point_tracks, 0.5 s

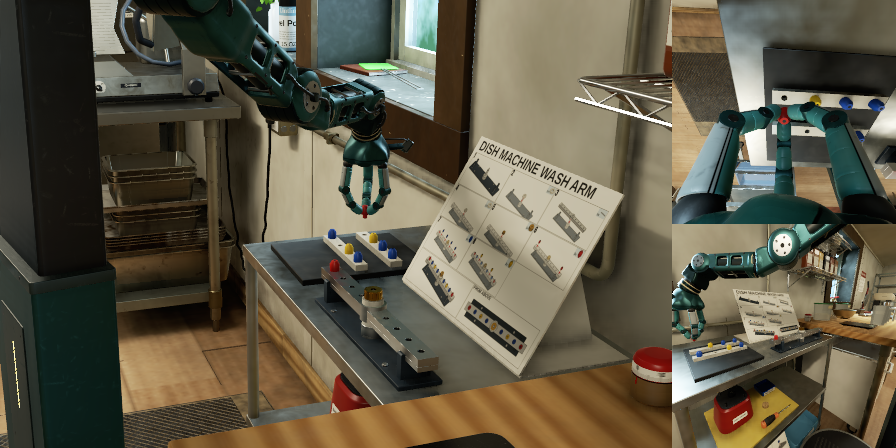R 59 -35 1941, -1 95 30, -13 30 -95, 11, tips 0 -13 152, 12 7 151, -12 7 152. Base. Camera 621, 1 -96 -29
0: (365.5, 147.9, 1.905)
1: (365.1, 203.6, 1.956)
2: (363.5, 207.8, 1.927)
3: (0.000, -0.013, 0.152)
4: (0.012, 0.007, 0.151)
5: (-0.012, 0.007, 0.152)
base: (0.000, 0.000, 0.000)

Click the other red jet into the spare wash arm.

0: (366.7, 144.3, 1.882)
1: (366.3, 201.0, 1.930)
2: (364.8, 204.7, 1.905)
3: (0.000, 0.007, 0.140)
4: (-0.012, -0.007, 0.134)
5: (0.013, -0.007, 0.134)
